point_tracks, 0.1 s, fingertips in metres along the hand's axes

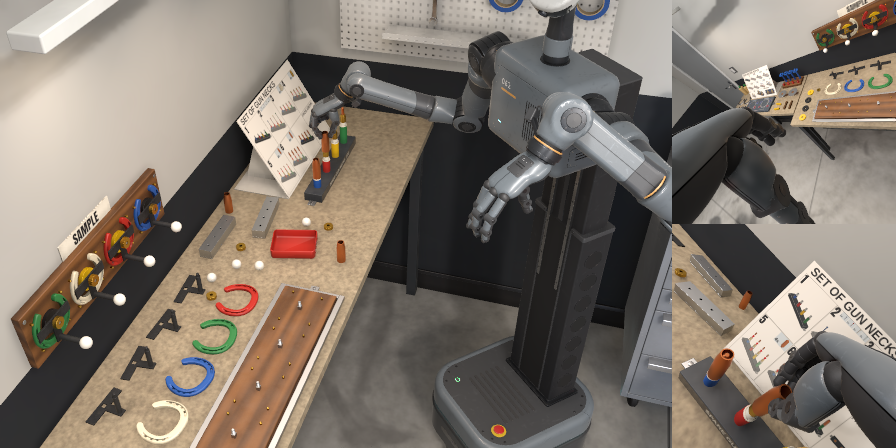R -35 -285 2414, 1 78 62, -100 -1 3, 14, tips 17 30 123, 25 61 124, 6 60 125, -14 43 57. L 308 -14 1421, 3 78 63, 90 -30 33, 96, tips 17 13 122, 29 -106 123, 6 -107 125, -18 -107 121. Base. Camera 2318, -3 -78 -63
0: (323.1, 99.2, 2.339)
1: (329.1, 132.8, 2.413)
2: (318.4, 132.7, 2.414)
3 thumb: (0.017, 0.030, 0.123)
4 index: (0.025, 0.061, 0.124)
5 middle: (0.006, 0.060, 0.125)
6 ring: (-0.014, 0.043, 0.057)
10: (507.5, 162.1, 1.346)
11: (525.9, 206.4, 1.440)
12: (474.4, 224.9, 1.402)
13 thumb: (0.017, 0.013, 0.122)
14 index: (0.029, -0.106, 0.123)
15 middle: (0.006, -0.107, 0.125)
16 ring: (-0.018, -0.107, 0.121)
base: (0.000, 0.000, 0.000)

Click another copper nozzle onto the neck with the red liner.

0: (323.2, 101.8, 2.345)
1: (327.1, 135.2, 2.419)
2: (320.7, 135.1, 2.420)
3 thumb: (0.020, 0.049, 0.117)
4 index: (0.024, 0.051, 0.121)
5 middle: (0.006, 0.050, 0.120)
10: (507.6, 162.1, 1.346)
11: (525.9, 206.5, 1.440)
12: (474.4, 224.9, 1.402)
